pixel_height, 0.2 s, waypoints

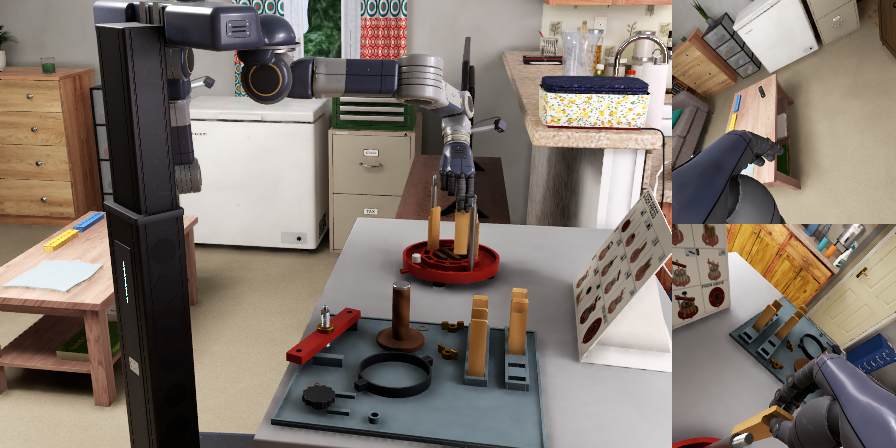R 285 502 1626, 0 100 -2, -8 -2 -100, 3, tips 15 37 124, 24 54 126, 6 55 126, -10 43 56, -22 42 51. L -443 460 2133, 6 100 -7, 20 -8 -98, 96, tips 15 12 123, 21 -106 124, 4 -106 125, -13 -107 122, -28 -104 102. Base. Camera 715, 0 32 95, 100 1 0

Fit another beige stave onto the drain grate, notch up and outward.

R458198213500497500497t502519493i498490496m499491496r500500500l500500500 L183141255500500500500 B500500500
